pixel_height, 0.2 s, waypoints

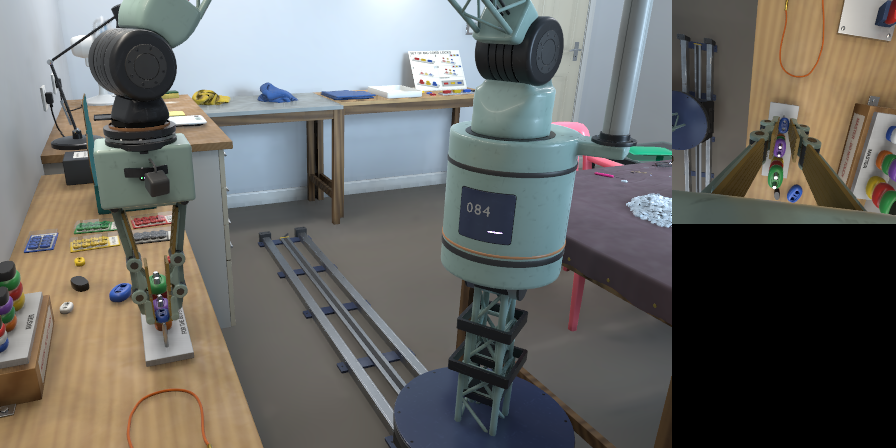R -255 404 738, 0 100 0, -93 0 -36, 20. Base. Camera 485, 0 35 94, 100 0 0

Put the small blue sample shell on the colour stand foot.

R162319054500500500491 B500500500
